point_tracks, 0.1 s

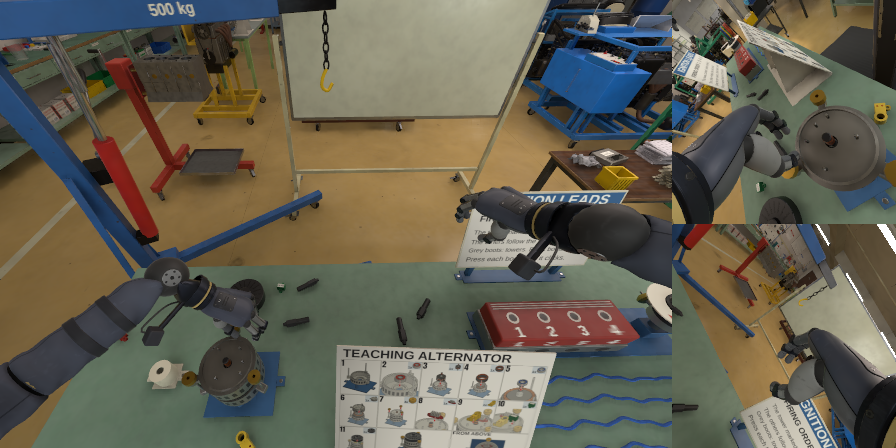R 285 5 552, 5 35 93, -54 -78 32, 39, tips 15 20 124, 24 74 126, 6 74 126, -10 40 66, -21 39 60. L -215 253 624, 1 70 71, -99 -7 8, 31, tips 22 -27 123, 23 -74 125, 6 -74 125, -10 -40 66, -21 -39 60. Base. Camera 1604, 0 -70 -72
0: (503.6, 200.6, 0.439)
1: (482.7, 236.9, 0.542)
2: (462.6, 214.5, 0.561)
3: (0.015, 0.020, 0.124)
4: (0.024, 0.074, 0.126)
5: (0.006, 0.074, 0.126)
6: (-0.010, 0.040, 0.066)
7: (-0.021, 0.039, 0.060)
10: (228.4, 306.8, 0.538)
11: (232.8, 330.1, 0.626)
12: (254.0, 332.3, 0.622)
13: (0.022, -0.027, 0.123)
14: (0.023, -0.074, 0.125)
15: (0.006, -0.074, 0.125)
16: (-0.010, -0.040, 0.066)
17: (-0.021, -0.039, 0.060)
base: (0.000, 0.000, 0.000)

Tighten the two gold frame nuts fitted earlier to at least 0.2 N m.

0: (504.4, 200.9, 0.440)
1: (483.3, 237.1, 0.542)
2: (463.2, 214.8, 0.561)
3: (0.015, 0.019, 0.124)
4: (0.023, 0.074, 0.125)
5: (0.006, 0.074, 0.125)
10: (224.7, 303.1, 0.547)
11: (224.3, 325.8, 0.636)
12: (255.2, 329.1, 0.630)
13: (0.011, -0.002, 0.124)
16: (-0.010, -0.040, 0.065)
base: (0.000, 0.000, -0.001)
